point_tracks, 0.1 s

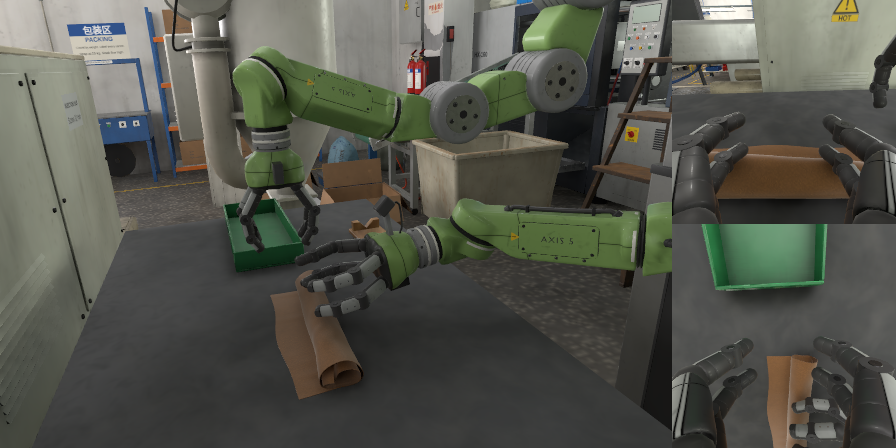R -92 22 777, 6 94 33, 96 -14 23, 61, tips 18 -39 147, 18 38 147, -18 38 147, -18 -39 147. L -31 82 646, -94 30 -17, -25 -26 93, 79, tips 18 48 147, 18 -48 147, -18 -48 146, -18 48 147. Base. Camera 358, -5 -94 -33
0: (273.1, 165.5, 0.737)
1: (255.9, 239.5, 0.768)
2: (304.1, 232.5, 0.786)
3: (0.018, -0.039, 0.147)
4: (0.018, 0.038, 0.147)
5: (-0.018, 0.038, 0.147)
6: (-0.018, -0.039, 0.147)
10: (392.3, 255.2, 0.666)
11: (306.2, 269.3, 0.692)
12: (320.9, 296.7, 0.599)
13: (0.018, 0.048, 0.147)
14: (0.018, -0.048, 0.147)
15: (-0.018, -0.048, 0.146)
16: (-0.018, 0.048, 0.147)
base: (0.000, 0.000, 0.000)

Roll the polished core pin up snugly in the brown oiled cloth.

0: (273.3, 165.4, 0.737)
1: (256.0, 239.4, 0.768)
2: (304.3, 232.4, 0.786)
4: (0.018, 0.039, 0.147)
5: (-0.018, 0.039, 0.147)
6: (-0.018, -0.038, 0.146)
10: (386.7, 264.8, 0.668)
11: (300.8, 278.5, 0.693)
12: (315.3, 306.9, 0.600)
